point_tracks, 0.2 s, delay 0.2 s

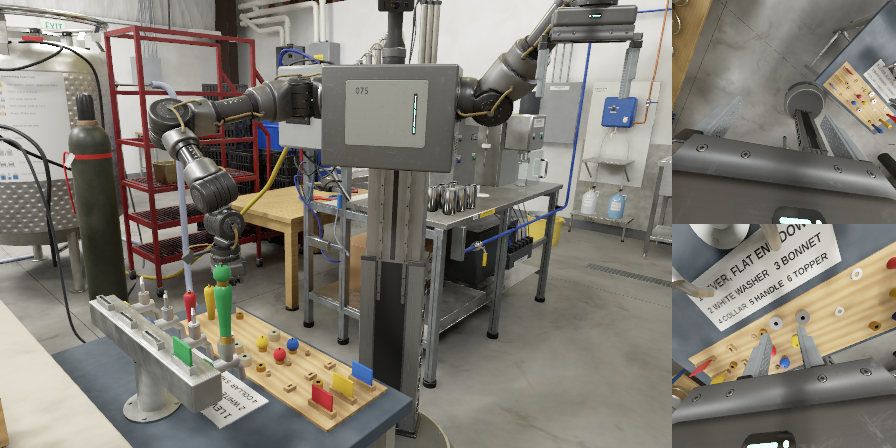R -262 198 1135, -1 96 26, -50 -23 83, 36. L 392 -213 743, -1 97 26, -95 -9 30, 110. Base. Camera 655, 1 -97 -26
0: (225.1, 257.6, 1.103)
1: (231.0, 308.6, 1.111)
2: (223.9, 299.9, 1.158)
10: (592.3, 7.9, 0.712)
11: (536.5, 89.2, 0.763)
12: (626.7, 90.0, 0.724)
base: (0.000, 0.000, 0.000)

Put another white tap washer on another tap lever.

0: (225.6, 266.7, 1.215)
1: (231.7, 312.9, 1.224)
2: (224.1, 305.1, 1.268)
10: (592.4, 7.9, 0.712)
11: (536.6, 89.2, 0.763)
12: (626.8, 89.9, 0.724)
